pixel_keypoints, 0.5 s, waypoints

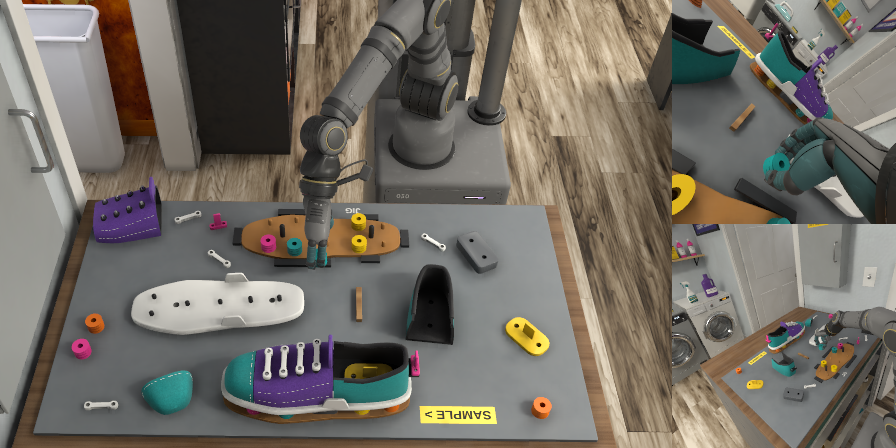R -27 56 1386, -1 67 75, -17 73 -66, 20, tips 13 22 104, 17 54 105, 3 55 105. Base. Camera 1997, 1 -67 -75

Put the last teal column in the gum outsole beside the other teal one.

R458408565461469557461484565t501518494i500490497m501492497 B500500500
